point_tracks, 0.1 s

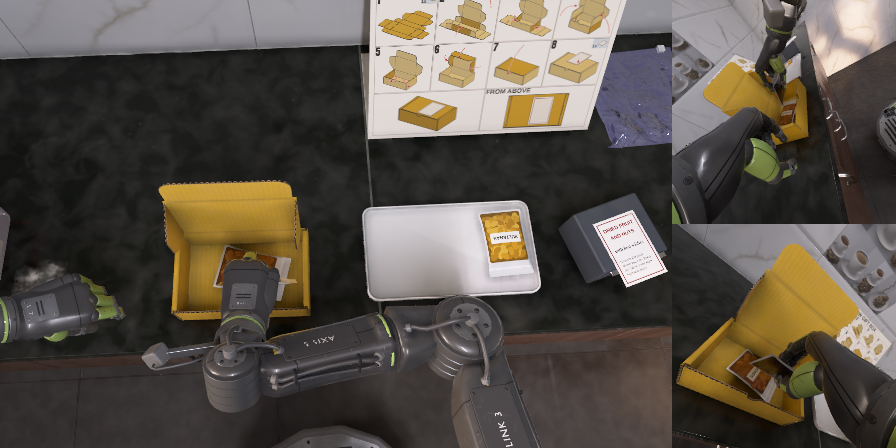R -136 94 897, 0 9 100, 1 -100 9, 7, tips 15 39 124, 24 60 125, 6 62 125, -10 43 56, -22 42 51. L -348 146 873, 19 24 95, -91 41 8, 18, tips 15 -24 124, 15 -69 125, 7 -44 74, -10 -40 67, -22 -39 59. Base. Camera 1842, 1 -33 -94
0: (233.1, 285.5, 0.778)
1: (246.3, 292.7, 0.896)
2: (246.8, 275.2, 0.898)
3: (0.015, 0.039, 0.124)
4: (0.024, 0.060, 0.125)
5: (0.006, 0.062, 0.125)
6: (-0.010, 0.043, 0.056)
7: (-0.022, 0.042, 0.051)
10: (50.8, 312.6, 0.759)
11: (91.9, 325.1, 0.875)
12: (114.0, 315.1, 0.872)
13: (0.015, -0.024, 0.124)
14: (0.015, -0.069, 0.125)
15: (0.007, -0.044, 0.074)
16: (-0.010, -0.040, 0.067)
17: (-0.022, -0.039, 0.059)
base: (0.000, 0.000, 0.000)

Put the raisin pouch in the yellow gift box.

0: (223.4, 261.8, 0.815)
1: (236.9, 274.9, 0.932)
2: (237.7, 262.4, 0.935)
3: (0.016, 0.050, 0.120)
4: (0.023, 0.054, 0.123)
5: (0.006, 0.056, 0.123)
10: (50.6, 312.5, 0.759)
11: (91.7, 325.0, 0.875)
12: (114.1, 314.9, 0.872)
13: (0.015, -0.023, 0.125)
15: (0.006, -0.044, 0.074)
16: (-0.010, -0.040, 0.066)
